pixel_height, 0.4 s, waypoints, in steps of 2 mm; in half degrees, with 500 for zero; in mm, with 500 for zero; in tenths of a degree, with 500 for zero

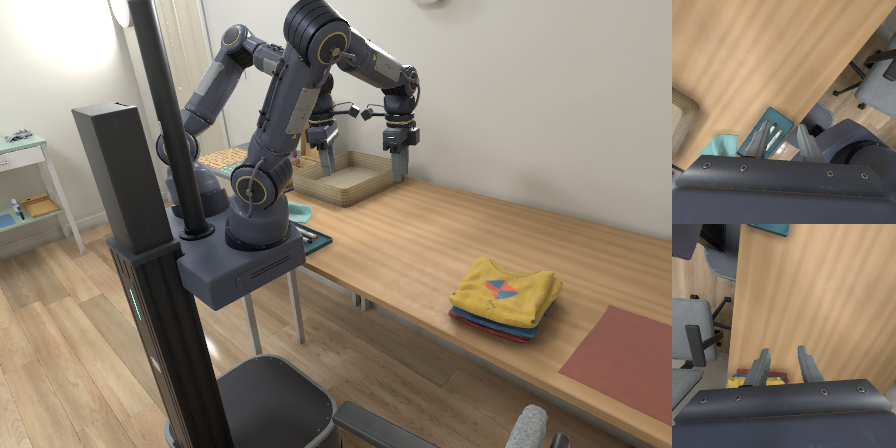R 131 389 1057, 0 100 0, 46 0 89, 39. L -50 388 1133, 6 100 -1, -26 0 -97, 38. Base. Camera 1423, -4 44 90, 100 8 0

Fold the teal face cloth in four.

R361173502500548499496 L308164502501507504498 B500500500
